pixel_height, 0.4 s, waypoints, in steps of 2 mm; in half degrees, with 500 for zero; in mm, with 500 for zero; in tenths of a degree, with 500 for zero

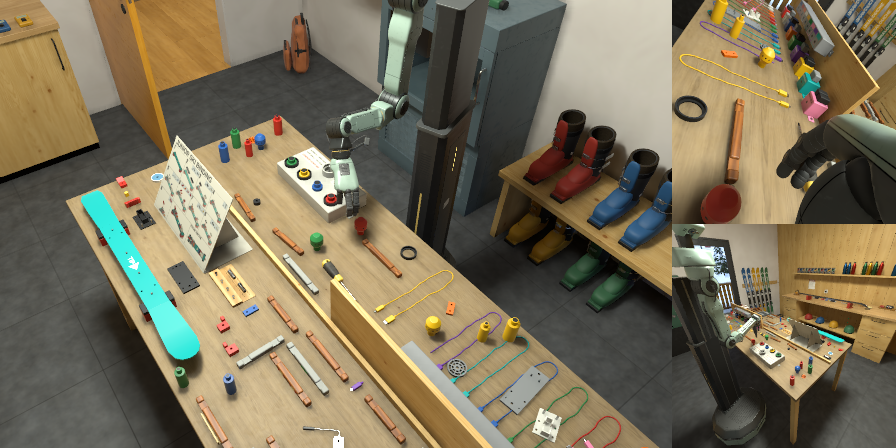R 45 1335 1434, -1 100 1, 16 1 -99, 76, tips 19 9 149, 30 103 150, 8 104 150, -13 48 79. Base. Camera 2298, 0 71 71, 100 0 0

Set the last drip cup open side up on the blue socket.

R386223467499456499501t500500500i500500500m500500500r500500500 B500500500
